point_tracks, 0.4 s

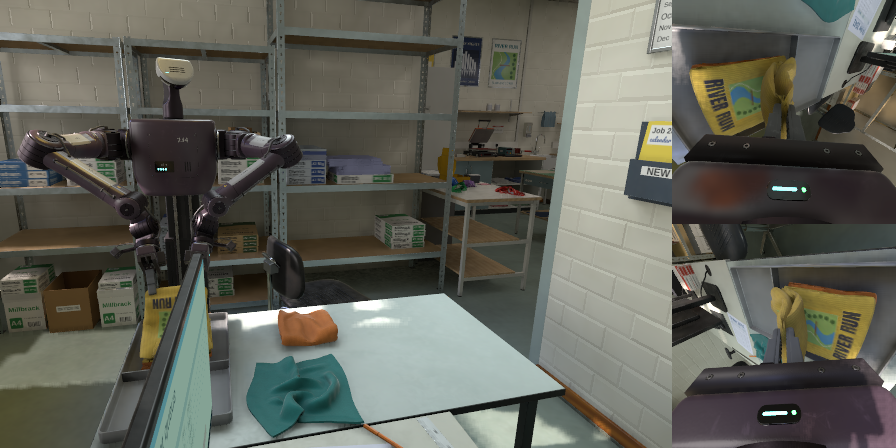R -520 192 1206, 29 87 -39, -20 46 87, 6. L -406 187 1236, 2 89 -46, 20 -46 -87, 7. Base. Camera 662, 2 -97 -24
0: (147.1, 252.6, 1.253)
1: (151.1, 289.1, 1.195)
2: (152.7, 292.1, 1.217)
10: (200.6, 249.5, 1.292)
11: (195.1, 285.8, 1.225)
12: (195.8, 288.8, 1.248)
base: (0.000, 0.000, 0.000)

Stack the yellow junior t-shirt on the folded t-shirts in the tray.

0: (148.6, 256.1, 1.274)
1: (152.3, 291.5, 1.212)
2: (153.7, 294.6, 1.233)
10: (201.0, 252.9, 1.312)
11: (195.5, 287.9, 1.241)
12: (196.2, 291.1, 1.263)
